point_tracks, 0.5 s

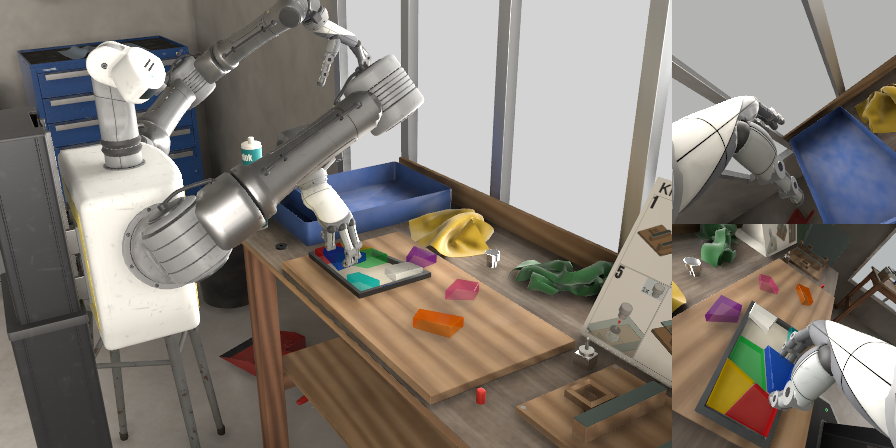R 9 56 1468, 7 84 55, 52 44 -74, 56, tips 13 15 134, 26 87 135, 7 86 135, -11 46 60. L 22 -358 1744, 4 92 39, -90 20 -39, 104, tips 9 10 133, 25 -112 135, 6 -113 135, -11 -113 131. Camera 688, -4 -92 -39
0: (335.3, 200.7, 1.403)
1: (330.0, 241.8, 1.496)
2: (349.1, 258.8, 1.440)
3: (0.013, 0.015, 0.134)
4: (0.026, 0.087, 0.135)
5: (0.007, 0.086, 0.135)
6: (-0.011, 0.046, 0.060)
10: (342.3, 27.2, 1.697)
11: (321.2, 80.4, 1.720)
12: (366.0, 74.3, 1.768)
13: (0.009, 0.010, 0.133)
14: (0.025, -0.112, 0.135)
15: (0.006, -0.113, 0.135)
16: (-0.011, -0.113, 0.131)

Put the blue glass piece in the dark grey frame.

0: (335.5, 204.6, 1.406)
1: (332.0, 246.9, 1.494)
2: (347.4, 260.7, 1.449)
3: (0.013, 0.036, 0.131)
4: (0.025, 0.077, 0.134)
5: (0.007, 0.076, 0.133)
10: (342.3, 27.2, 1.697)
11: (321.2, 80.5, 1.719)
12: (366.0, 74.2, 1.768)
